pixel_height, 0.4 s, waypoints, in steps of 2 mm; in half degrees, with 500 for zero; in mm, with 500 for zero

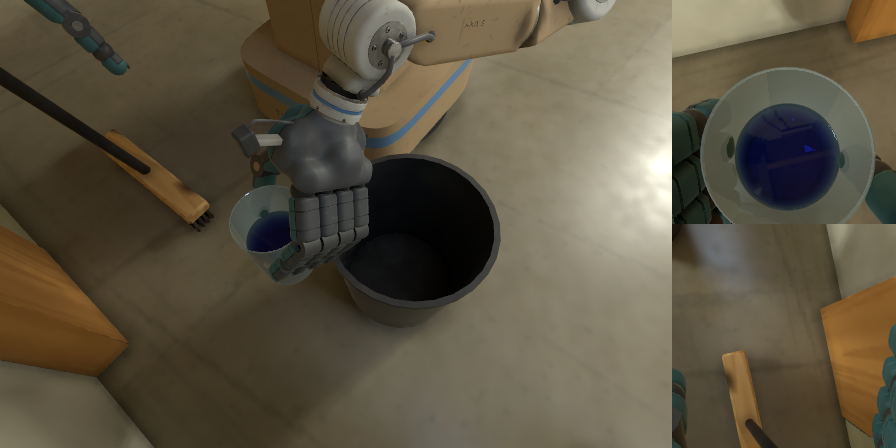R -433 337 426, 7 91 -40, -77 -20 -60, 156, tips 0 -96 181, 43 93 184, 14 93 184, -14 93 184, -43 93 184. L -100 452 235, -43 82 -39, -63 4 78, 84, tips 0 59 180, 43 -51 183, 14 -52 184, -14 -51 183, -43 -51 183. Camera 833, -6 88 47, 100 7 0

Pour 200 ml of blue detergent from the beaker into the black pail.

R041076248i500500500m500500500r500500500l500500500 L339216198485519480485t500479498i500510499m500511499r500510499l500510499
